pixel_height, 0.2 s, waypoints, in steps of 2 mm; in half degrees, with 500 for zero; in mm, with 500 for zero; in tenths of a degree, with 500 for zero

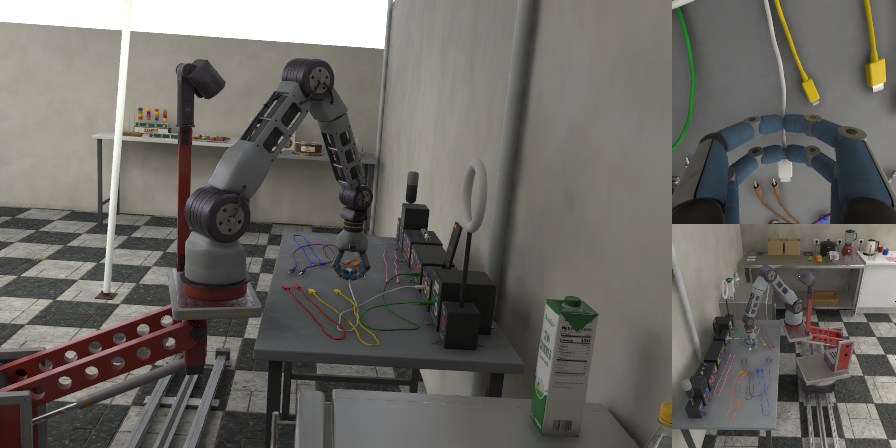R 80 585 1920, 0 100 3, -100 0 -1, 0, tips 18 -8 132, 18 6 132, -18 8 131, -18 -8 131. Base. Camera 1420, 1 21 98, 100 -7 0

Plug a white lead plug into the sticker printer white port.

R354273430498527501500t500511491i500484488m500483489r500516490 B500501500
